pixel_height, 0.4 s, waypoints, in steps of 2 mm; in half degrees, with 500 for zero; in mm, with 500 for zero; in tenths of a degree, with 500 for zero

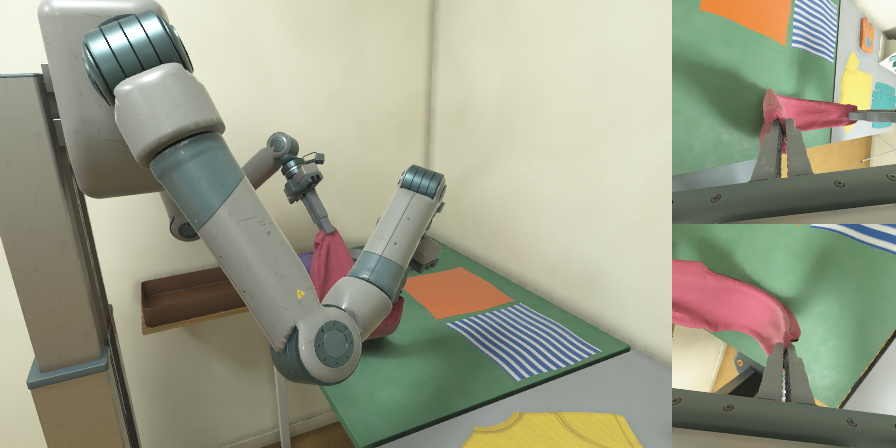R 98 451 834, -18 95 26, 61 31 -73, 5. L -36 400 1101, 44 78 -45, 48 -63 -62, 7. Base. Camera 1414, -1 33 94, 100 3 0

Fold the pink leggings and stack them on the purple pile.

R411268501508475497502 L327215529492476496501 B500500500
